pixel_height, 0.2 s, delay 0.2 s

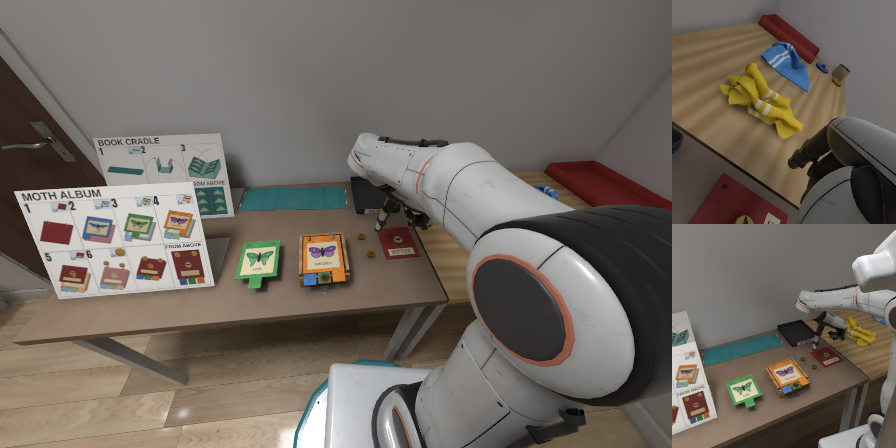R 216 496 497, 3 100 1, 99 -3 10, 98, tips 22 -15 175, 22 147 177, 9 62 105, -14 57 94, -31 55 85. Base. Camera 594, 0 70 71, 100 0 0

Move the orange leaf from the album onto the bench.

R404224099500500500500t500500500i500502500m500500500l500500500 B422504500
